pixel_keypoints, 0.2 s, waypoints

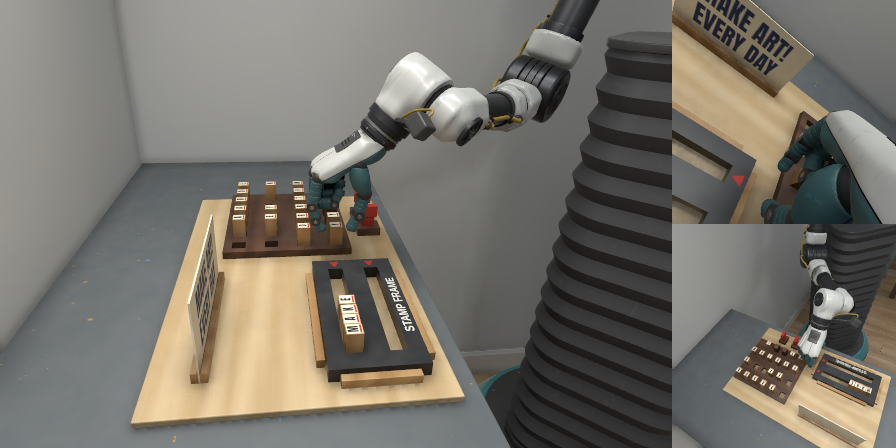R 0 -1 683, -3 89 45, -99 2 -11, 17, tips 15 25 124, 15 69 125, 6 43 74, -10 40 66, -22 39 59. Base. Camera 387, 3 -89 -45

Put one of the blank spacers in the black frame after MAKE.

R498366571509475567484477566t500500500i500500500m500500500r500500500l500500501 B500500500
